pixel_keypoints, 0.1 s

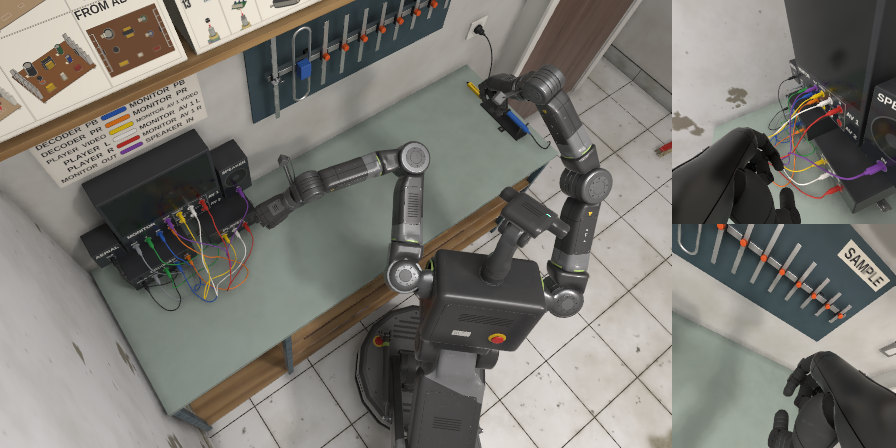R 415 -318 1390, -6 45 89, -40 -83 39, 8, tips 18 31 106, 18 64 108, 7 43 74, -10 40 66, -22 39 60. L -216 -33 1521, -27 15 95, 82 -49 31, 11, tips 17 -29 106, 17 -66 108, 6 -43 74, -10 -40 66, -22 -39 59. Base. Camera 1604, 6 -44 -89

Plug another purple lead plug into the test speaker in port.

R665279500653333499646318501t500500500i500500500m500500500r500500500l500500500 L437474476439485479427495477t500500501i500500500m500500500r500500500l501499499 B500500500
